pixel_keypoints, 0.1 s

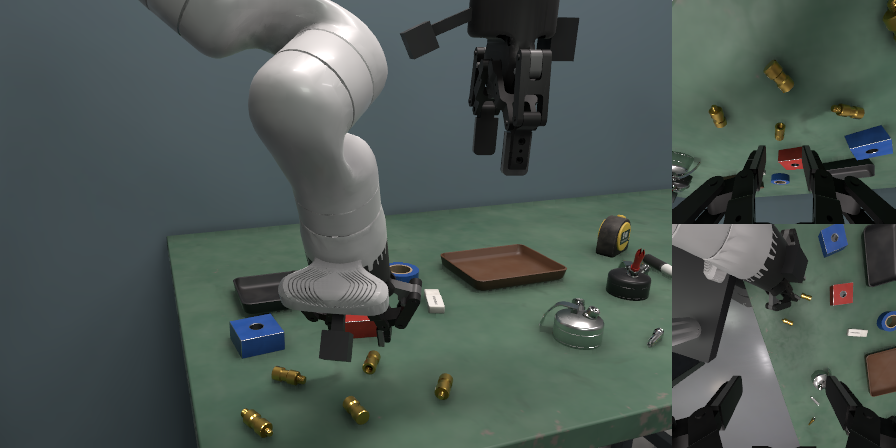R 153 -68 539, -1 95 31, -4 -31 95, 85. L 26 111 621, 12 66 74, -98 -4 20, 40. Camera 367, 0 -95 -30

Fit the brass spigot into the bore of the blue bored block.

L514564508502653513554663508
